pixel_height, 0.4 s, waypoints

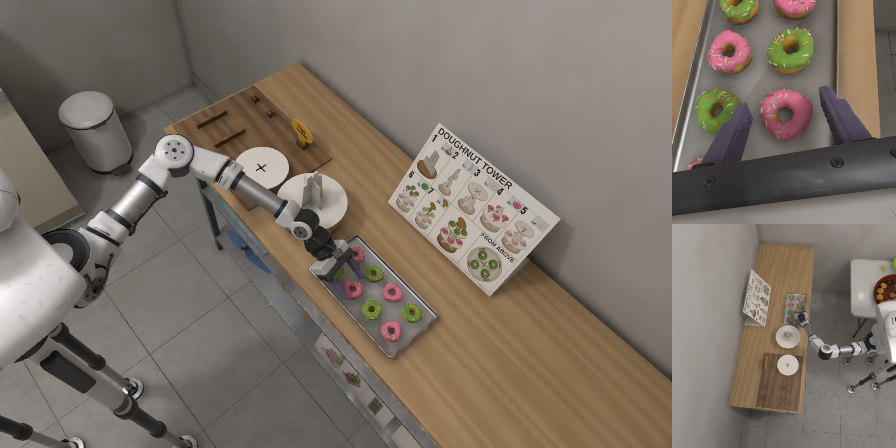R 112 1201 582, 60 68 -43, -58 0 -81, 68. Base. Camera 1247, 5 84 54, 100 -6 0

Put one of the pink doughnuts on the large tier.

R353288018500500500500 B500500500
